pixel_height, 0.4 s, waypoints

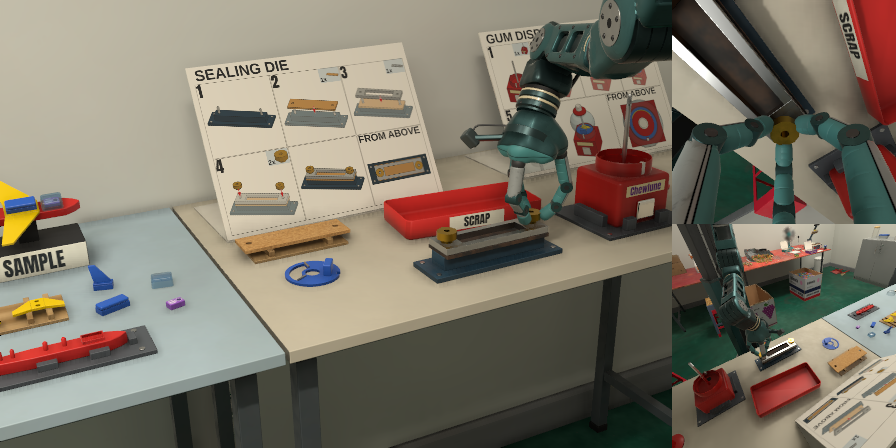R 283 450 1165, 7 99 8, 67 -11 73, 23, tips 0 -21 152, 19 11 152, -15 9 152. Base. Camera 517, -1 37 93, 100 4 0

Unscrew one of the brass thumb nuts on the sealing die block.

R530208069500398499485t500516493i478487488m521487487 B500500500
